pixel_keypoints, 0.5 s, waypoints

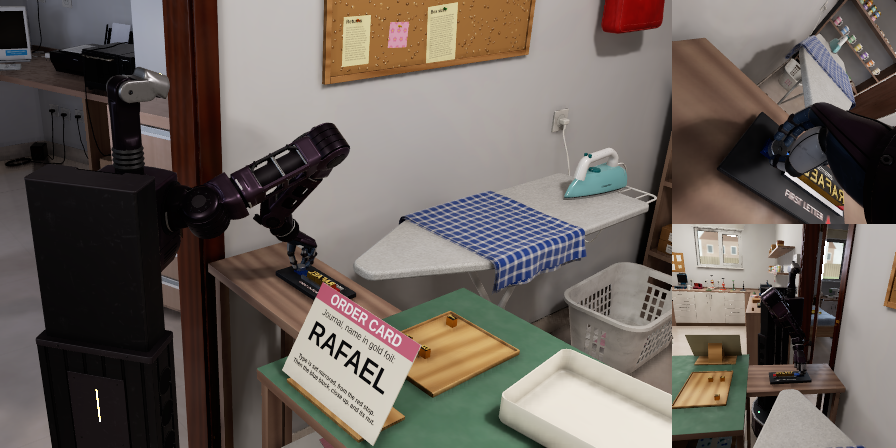R -95 108 2025, -3 92 40, 78 -22 58, 18, tips 11 24 104, 21 54 105, 5 55 105, -8 36 47, -18 35 43. Base. Camera 1805, 3 -92 -40

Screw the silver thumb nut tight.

R464497500456562498471555502t500492500i500508500m500508500r500500500l500500501 B500500500
